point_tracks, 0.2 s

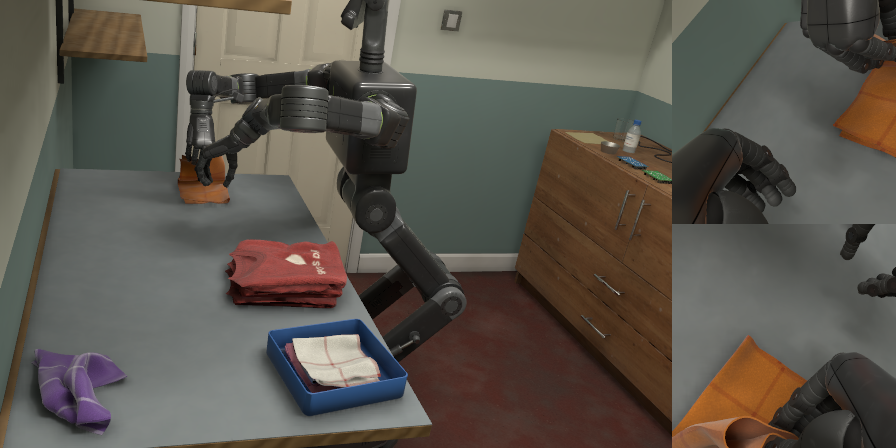R -374 -176 2016, -21 71 67, 20 70 -68, 0, tips 14 38 126, 20 52 126, 3 52 128, -13 47 122, -27 49 110. L -306 -112 1837, -13 91 40, 97 19 -13, 30, tips 15 -24 124, 21 -69 125, 4 -69 125, -12 -70 121, -28 -72 109. Base. Camera 784, 13 -91 -40
0: (207.4, 127.5, 1.935)
1: (203.3, 159.0, 2.022)
2: (203.8, 163.5, 2.009)
3: (0.014, 0.038, 0.126)
4: (0.020, 0.052, 0.126)
5: (0.003, 0.052, 0.128)
6: (-0.013, 0.047, 0.122)
7: (-0.027, 0.049, 0.110)
10: (219.6, 135.4, 1.789)
11: (226.0, 181.5, 1.834)
12: (207.7, 177.9, 1.840)
13: (0.015, -0.024, 0.124)
14: (0.021, -0.069, 0.125)
15: (0.004, -0.069, 0.125)
16: (-0.012, -0.070, 0.121)
17: (-0.028, -0.072, 0.109)
base: (0.000, 0.000, 0.000)

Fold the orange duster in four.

0: (207.4, 130.6, 1.928)
1: (203.4, 161.4, 2.017)
2: (203.9, 166.1, 2.004)
3: (0.018, 0.065, 0.115)
4: (0.020, 0.040, 0.121)
5: (0.004, 0.041, 0.122)
7: (-0.027, 0.049, 0.109)
10: (219.7, 135.4, 1.789)
11: (226.0, 181.5, 1.834)
12: (207.7, 177.9, 1.840)
17: (-0.028, -0.071, 0.109)
